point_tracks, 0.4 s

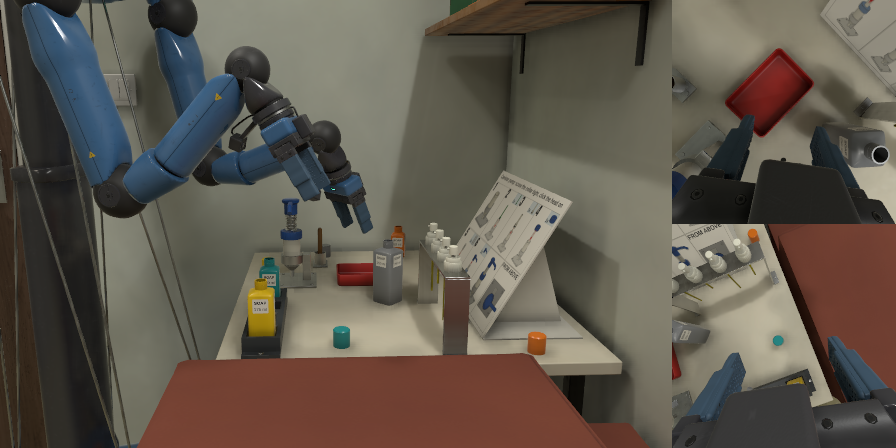R -36 -64 1038, 50 86 11, -16 22 -96, 94. L 48 -1 1430, 33 84 43, 59 17 -79, 64. Base. Camera 466, -1 -98 -22
0: (278.1, 123.3, 1.024)
1: (320.2, 180.2, 1.093)
2: (307.1, 191.0, 0.983)
10: (338.5, 177.9, 1.378)
11: (366.8, 225.8, 1.397)
12: (344.6, 219.5, 1.463)
base: (0.000, 0.000, 0.000)

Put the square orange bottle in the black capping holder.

0: (278.1, 123.1, 1.025)
1: (320.1, 180.1, 1.093)
2: (307.0, 190.9, 0.983)
10: (370.0, 173.3, 1.448)
11: (395.2, 218.0, 1.480)
12: (367.5, 213.6, 1.533)
